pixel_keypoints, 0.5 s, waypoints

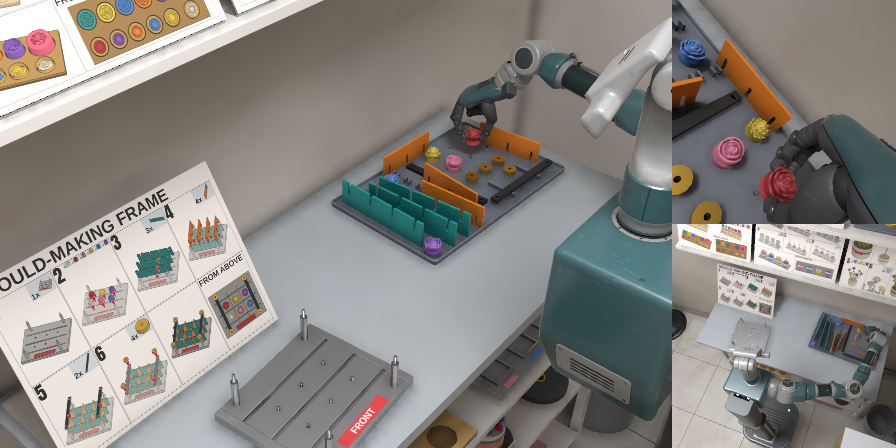R 293 -192 1834, 1 79 61, -90 -26 35, 23, tips 15 27 124, 24 63 125, 6 66 125, -10 42 56, -22 41 51. Base. Camera 1034, -1 -79 -61

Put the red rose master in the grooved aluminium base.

R637264469638343471625340469t501511497i499493498m500495499r500500500l501499501 B500500500
